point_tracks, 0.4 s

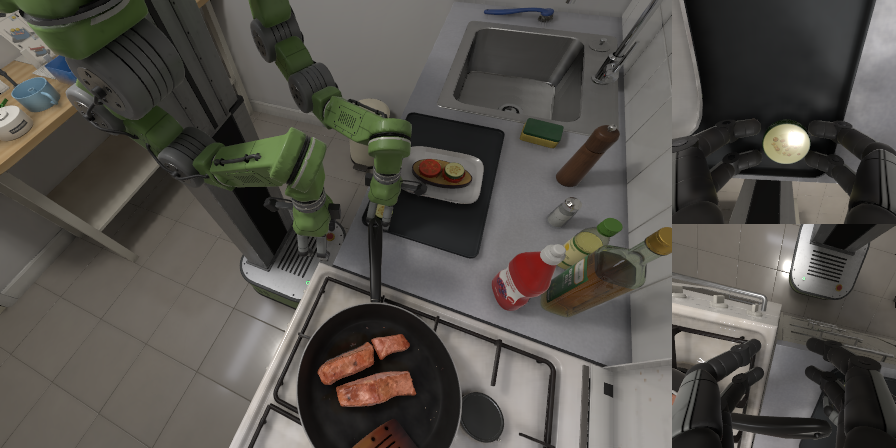R -33 33 665, 9 51 86, 15 -86 49, 49, tips 18 -33 146, 18 33 146, -18 33 146, -18 -33 146. L 126 -31 797, 9 52 85, -34 82 -46, 46, tips 19 31 130, 18 -31 130, -18 -31 130, -18 31 131. Base. Camera 681, -9 -51 -86
0: (311.1, 208.1, 0.562)
1: (316.8, 252.5, 0.648)
2: (322.5, 224.5, 0.682)
3: (0.018, -0.033, 0.146)
4: (0.018, 0.033, 0.146)
5: (-0.018, 0.033, 0.146)
6: (-0.018, -0.033, 0.146)
10: (385.2, 182.3, 0.695)
11: (379.4, 221.4, 0.782)
12: (386.2, 201.3, 0.812)
13: (0.019, 0.031, 0.130)
14: (0.018, -0.031, 0.130)
15: (-0.018, -0.031, 0.130)
16: (-0.018, 0.031, 0.131)
base: (0.000, 0.000, 0.000)

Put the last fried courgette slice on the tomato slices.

0: (311.4, 208.4, 0.562)
1: (317.1, 252.8, 0.648)
2: (322.7, 224.7, 0.682)
3: (0.018, -0.033, 0.147)
10: (385.2, 183.1, 0.697)
11: (380.4, 218.4, 0.790)
12: (385.1, 204.7, 0.810)
13: (0.019, 0.020, 0.131)
14: (0.018, -0.021, 0.130)
15: (-0.018, -0.021, 0.130)
16: (-0.018, 0.021, 0.131)
